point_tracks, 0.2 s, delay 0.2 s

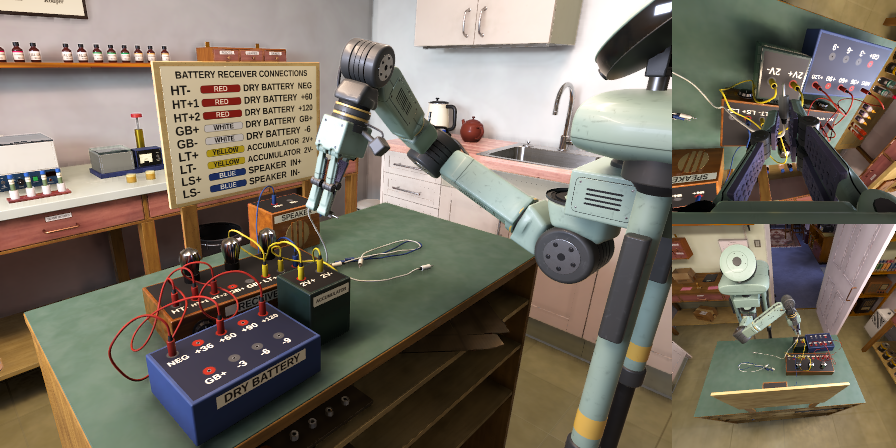R -23 -38 780, -31 92 24, -55 3 -84, 10. Base. Camera 482, 1 -94 -35
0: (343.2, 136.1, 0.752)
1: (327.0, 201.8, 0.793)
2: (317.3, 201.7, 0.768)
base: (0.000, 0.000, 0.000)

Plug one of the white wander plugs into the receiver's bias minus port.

0: (343.3, 136.0, 0.752)
1: (325.5, 201.7, 0.788)
2: (319.1, 201.6, 0.772)
base: (-0.001, 0.012, 0.002)
